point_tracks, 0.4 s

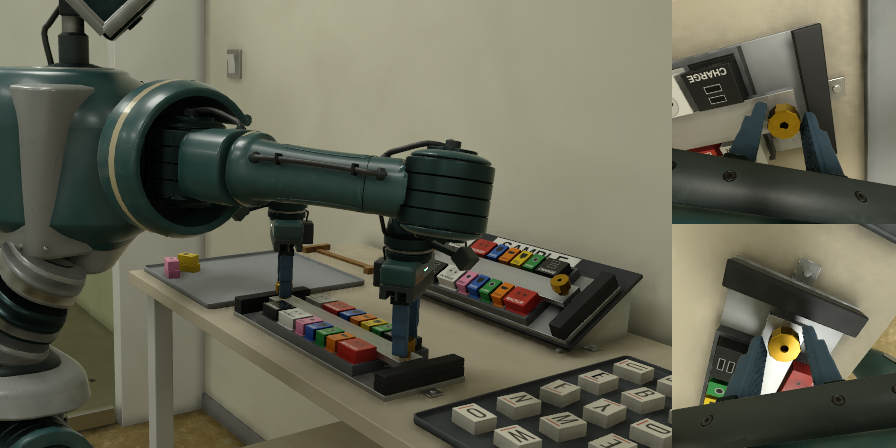R 95 163 1145, -3 98 20, -35 18 -92, 37. L -88 106 1408, -4 98 20, -13 -20 97, 35. Base. Camera 435, 3 -98 -19
0: (407.8, 256.4, 1.121)
1: (409.3, 334.5, 1.171)
2: (398.0, 347.2, 1.119)
10: (285.6, 216.3, 1.385)
11: (282.4, 281.2, 1.435)
12: (284.7, 290.0, 1.381)
base: (0.000, 0.000, 0.000)

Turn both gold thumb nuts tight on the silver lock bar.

0: (408.1, 248.1, 1.119)
1: (410.7, 326.0, 1.172)
2: (397.6, 339.9, 1.113)
10: (285.3, 209.8, 1.382)
11: (282.1, 274.4, 1.437)
12: (284.4, 284.4, 1.374)
